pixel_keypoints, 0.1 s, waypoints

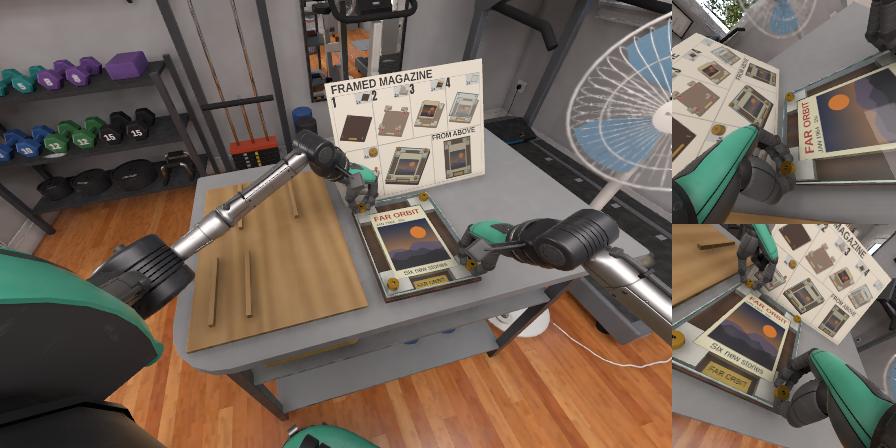R 268 81 539, 4 69 72, -10 -71 69, 13, tips 14 34 124, 25 60 125, 5 63 125, -9 41 58, -21 40 52. L 60 -43 669, 4 69 73, -80 46 -39, 14, tips 15 -33 124, 24 -62 125, 6 -62 125, -10 -41 57, -21 -40 52. Base. Head 25 40. Camera 1302, -5 -69 -72

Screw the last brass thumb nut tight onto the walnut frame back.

R656496500634566509632554492t504515496i497492498m501492497r500500500l500501499 L524410500519474507527470494t499487496i498509497m500506498r500500500l501500500 B500500500 E497500
